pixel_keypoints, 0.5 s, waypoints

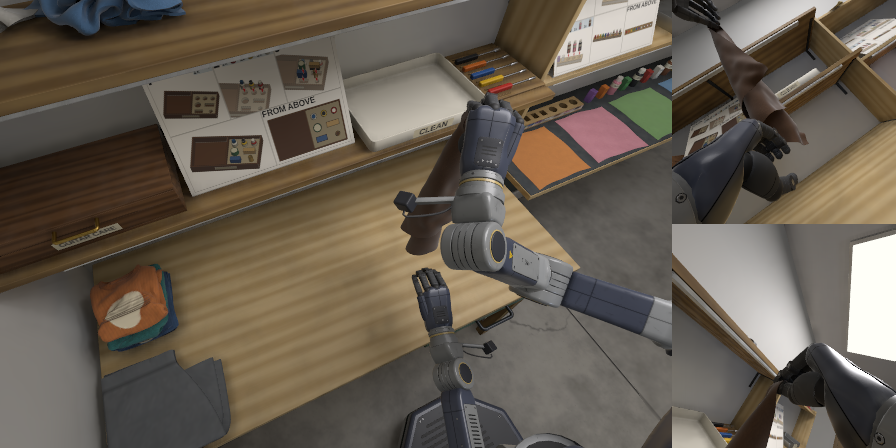R 226 -182 586, 22 -58 78, 7 -79 -60, 0, tips 14 46 124, 23 55 127, 4 49 125, -12 47 122, -28 49 109. L 242 149 938, -11 -40 91, 8 91 41, 30, tips 15 -24 124, 21 -69 125, 4 -69 126, -13 -70 122, -27 -72 110. Base. Camera 1063, -1 -55 -84

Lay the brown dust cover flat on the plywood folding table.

R644376500t506537479i496473487m500491495r500500500l500500500 L624629472600566433603555414t500500501i500500500m500500500r500500500l500499500 B500500500
